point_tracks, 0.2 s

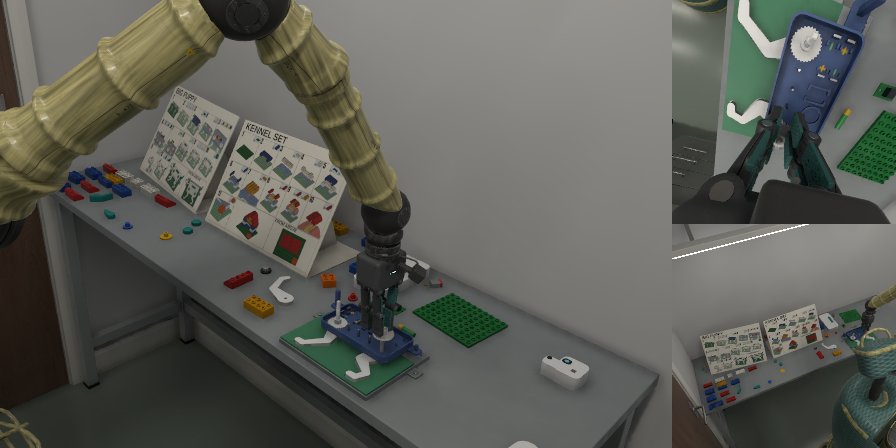R 78 184 1240, -4 90 43, 71 -28 65, 15. Base. Camera 781, 3 -90 -43
0: (380.4, 264.5, 1.188)
1: (369.9, 322.9, 1.229)
2: (382.1, 316.1, 1.251)
base: (0.000, 0.000, 0.000)

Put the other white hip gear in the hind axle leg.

0: (380.3, 267.2, 1.190)
1: (370.9, 324.9, 1.233)
2: (381.0, 319.2, 1.251)
